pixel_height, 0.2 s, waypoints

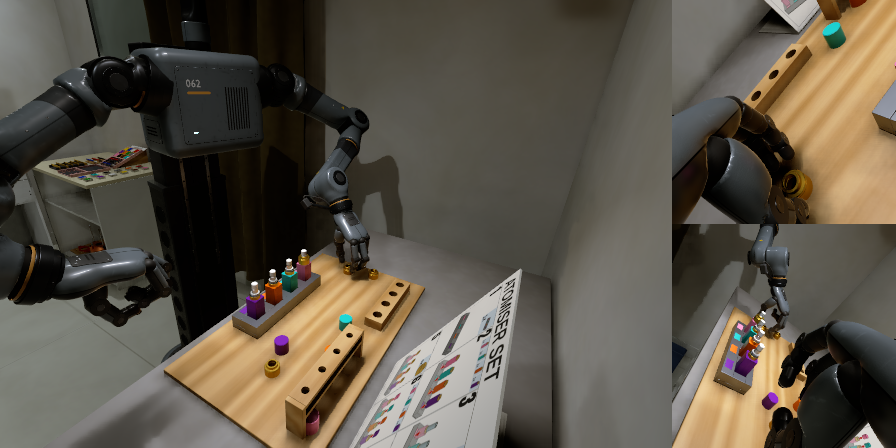R -263 313 392, 23 94 25, 64 -34 69, 9, tips 18 28 107, 25 64 109, 6 44 75, -13 40 67. L 50 451 768, 0 100 0, -62 0 78, 37, tips 17 -20 124, 26 -74 125, 6 -74 125, -13 -41 66. Camera 493, 1 40 91, 100 -4 0

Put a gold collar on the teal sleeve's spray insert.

R149304180t500500500i499500500m500500500r500500499 L347266028500500500493t500496500i499506500m500504500r500500499
